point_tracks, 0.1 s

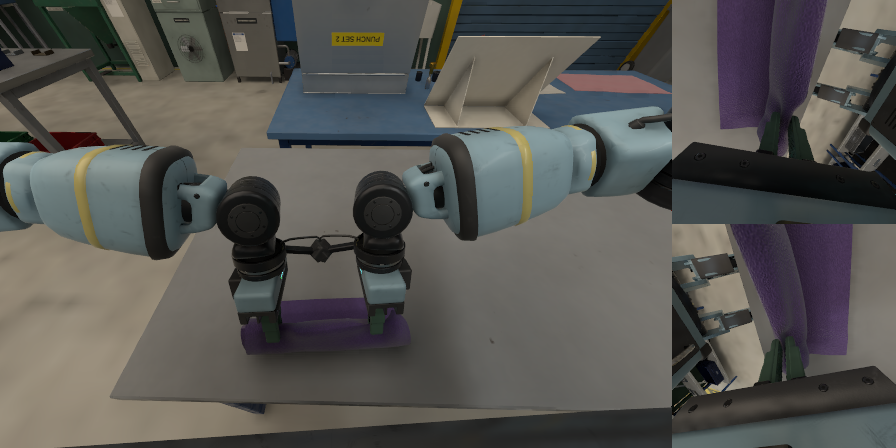R 64 161 394, 4 90 43, -6 -43 90, 7. L -100 169 388, 2 90 44, 5 44 -90, 13. Base. Head -3 48. Camera 476, 0 -67 -74
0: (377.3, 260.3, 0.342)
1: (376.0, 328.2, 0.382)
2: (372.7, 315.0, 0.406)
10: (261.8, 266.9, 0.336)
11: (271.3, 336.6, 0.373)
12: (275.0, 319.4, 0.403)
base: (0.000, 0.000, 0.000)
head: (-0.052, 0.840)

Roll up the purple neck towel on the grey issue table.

0: (375.3, 259.9, 0.359)
1: (375.7, 331.0, 0.385)
2: (372.3, 319.0, 0.411)
10: (265.9, 266.1, 0.352)
11: (272.8, 337.6, 0.379)
12: (276.0, 324.9, 0.405)
